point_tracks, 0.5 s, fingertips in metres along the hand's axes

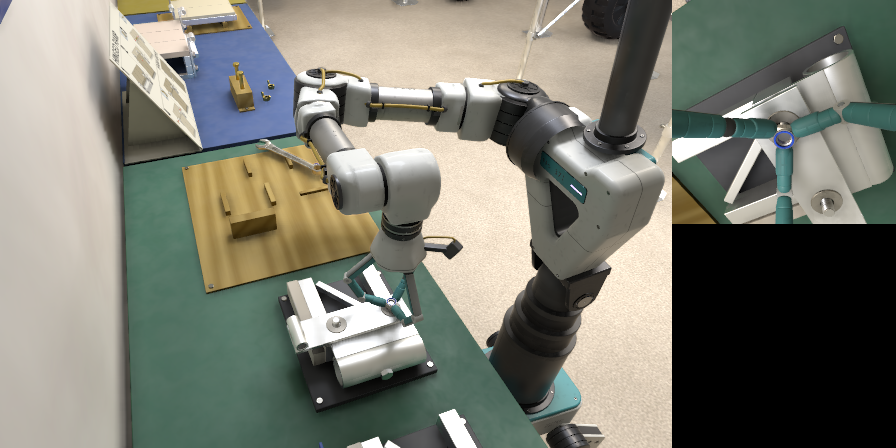R 95 157 832, 0 75 67, -61 53 -59, 14, tips 0 -13 166, 11 6 166, -12 7 166. Base. Camera 730, 0 -75 -66
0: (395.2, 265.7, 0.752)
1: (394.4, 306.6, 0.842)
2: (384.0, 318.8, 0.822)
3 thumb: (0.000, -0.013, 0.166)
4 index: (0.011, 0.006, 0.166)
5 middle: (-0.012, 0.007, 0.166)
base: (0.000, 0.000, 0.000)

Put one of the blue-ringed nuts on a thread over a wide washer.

0: (395.1, 266.3, 0.754)
1: (394.5, 313.6, 0.833)
2: (383.1, 312.6, 0.834)
3 thumb: (0.000, -0.008, 0.163)
4 index: (0.003, 0.002, 0.162)
5 middle: (-0.004, 0.001, 0.162)
